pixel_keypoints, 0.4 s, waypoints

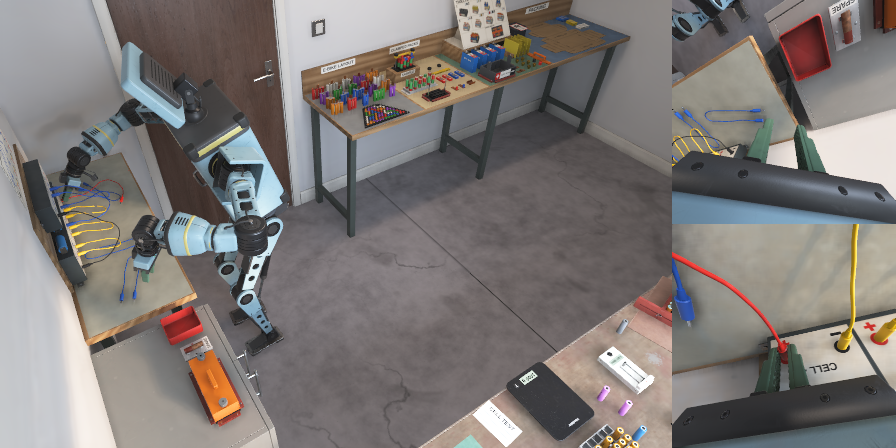R -1200 -118 2186, -47 81 35, 52 57 -63, 12. L -611 163 1605, -24 69 68, -11 68 -73, 30. Base. Camera 1432, -2 -73 -68

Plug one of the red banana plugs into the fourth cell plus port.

R234427498226459495227463499 L312537500 B500500500
